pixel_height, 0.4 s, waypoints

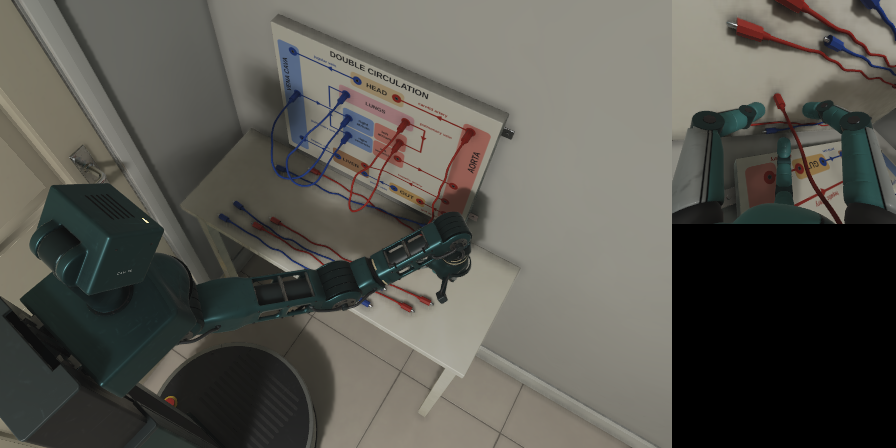R 205 1171 567, -27 88 39, -69 -46 56, 52, tips 0 -34 152, 29 17 153, -30 17 153. Base. Camera 1262, -2 87 50, 100 2 0

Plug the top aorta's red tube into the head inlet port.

R425260062502500502491t500504500i497498500m503498500 B500500500
